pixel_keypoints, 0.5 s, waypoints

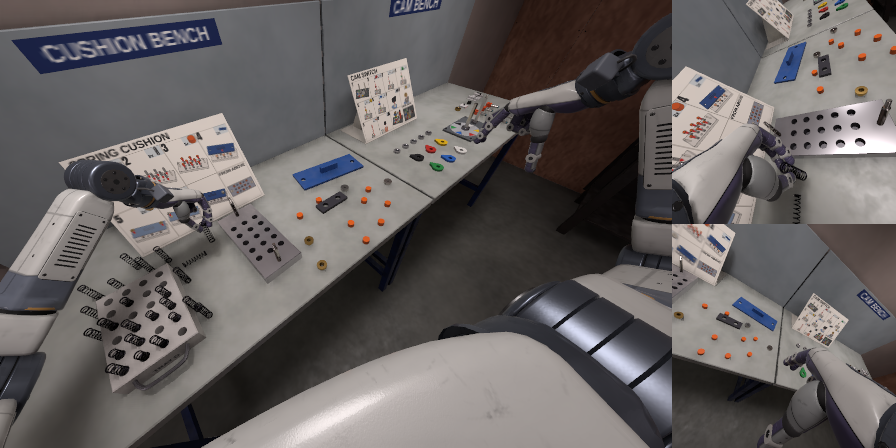R 344 -150 458, 0 65 76, -41 -69 59, 96, tips 15 -12 123, 23 106 124, 6 106 125, -10 41 66, -21 39 60. L -355 2 595, 7 74 66, -31 65 -70, 8, tips 15 -35 124, 24 -58 126, 6 -59 125, -10 -42 56, -22 -42 51. Base. Camera 588, 0 -65 -76

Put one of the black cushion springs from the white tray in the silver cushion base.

R707291499692412500643370499t500500500i500500500m500500500r500500500l500500500 L389412663403470641406465629t503486495i498509497m500506498r500500500l500500500 B500500500
